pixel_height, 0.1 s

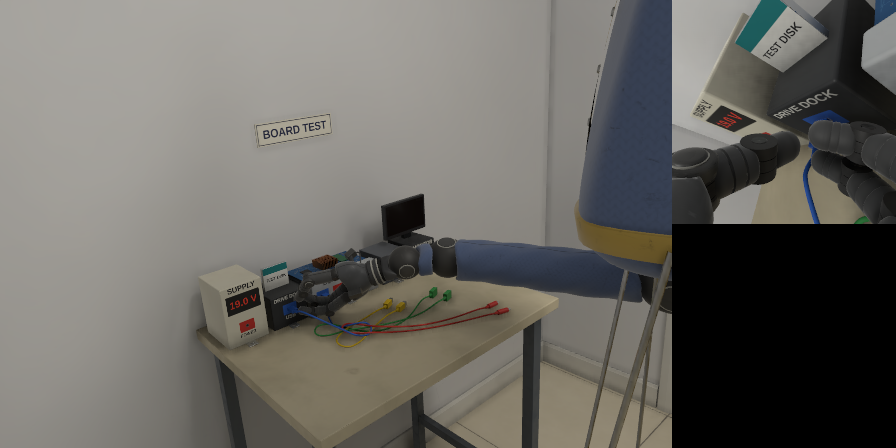R -134 500 1087, -95 28 10, 29 84 45, 7, tips 0 0 169, 15 26 160, -15 33 177. Base. Camera 585, -3 29 96, 100 10 0

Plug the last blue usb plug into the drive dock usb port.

R296293090502500503507i500501500m500514504 B500500500
